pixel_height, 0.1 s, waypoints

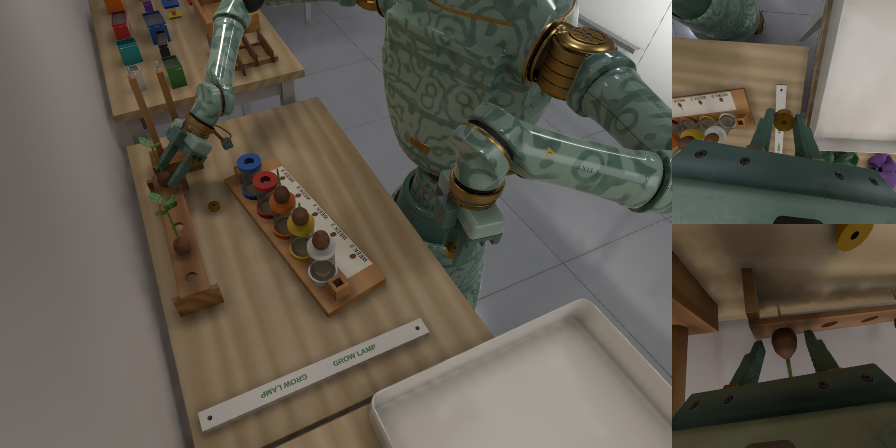R -401 733 784, -59 65 -48, 63 0 -78, 56. L 179 560 428, 0 100 0, 25 0 -97, 27. Base. Camera 821, -1 76 65, 100 1 0

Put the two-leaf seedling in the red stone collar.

R165176083501500499500 L455247261500500500492 B500500500
